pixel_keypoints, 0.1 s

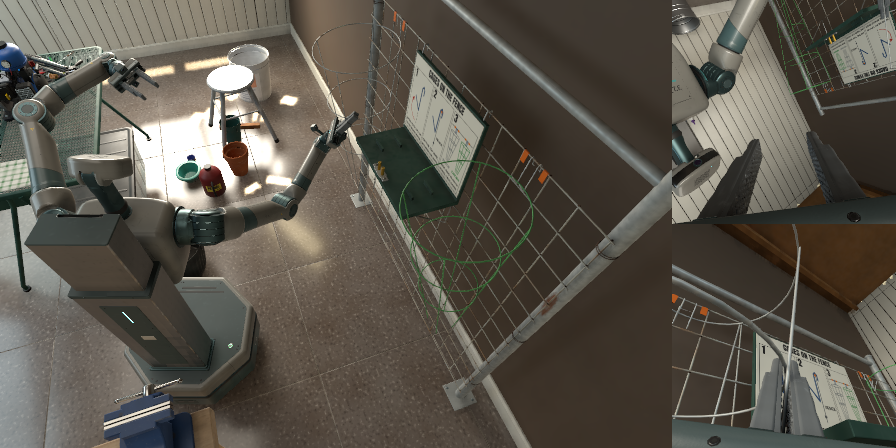R 74 -430 1536, 53 -29 -80, -18 88 -44, 6. L -685 -490 1406, 77 52 -37, 62 -76 21, 55. Base. Camera 1959, 1 -61 -80

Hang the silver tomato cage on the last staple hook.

R502364508519341506518345509 L295281500 B500500500
